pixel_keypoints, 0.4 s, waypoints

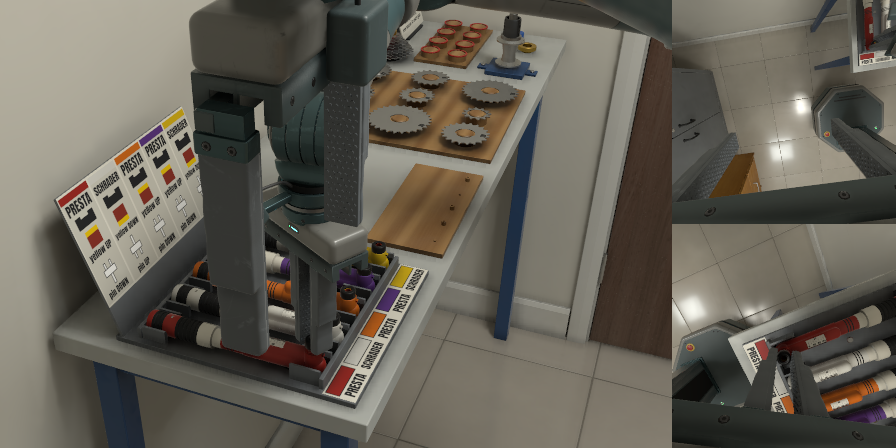R -25 125 986, -1 85 53, -61 -42 67, 19. L -22 21 515, 0 85 53, 38 -49 79, 128. Base. Camera 1542, 1 -85 -53

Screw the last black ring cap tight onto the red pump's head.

R477535503489674508465660497 L459267500509466500405662500 B500500500
